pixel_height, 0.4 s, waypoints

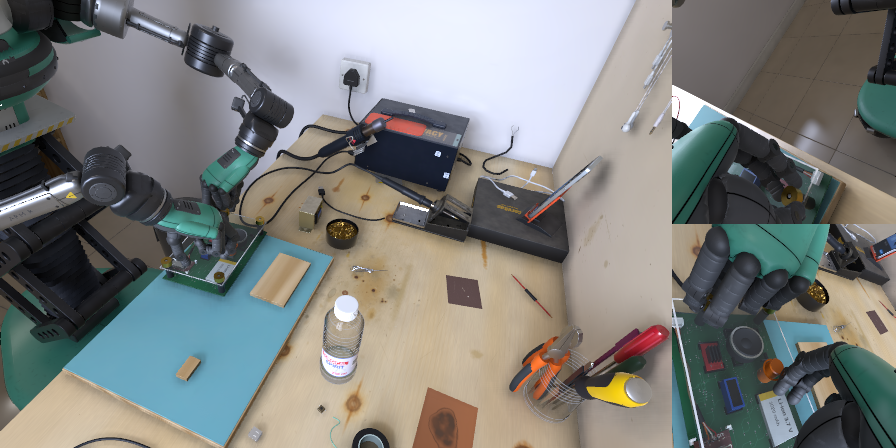R -194 497 492, 0 100 -1, 89 0 46, 47, tips 14 16 124, 24 78 125, 6 78 125, -10 41 65, -22 40 58. L -185 497 623, 0 100 -1, 79 1 61, 8, tips 17 -35 124, 25 -58 125, 5 -57 125, -10 -42 56, -22 -42 51. Base. Camera 558, 5 64 77, 100 -7 0

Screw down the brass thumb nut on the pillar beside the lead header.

R203257052500500500501t500499500i500501500m500500500r500500500l500500499 L225208061500500500510t500505500i500495500m500495500r500501501l501501501 B500500500
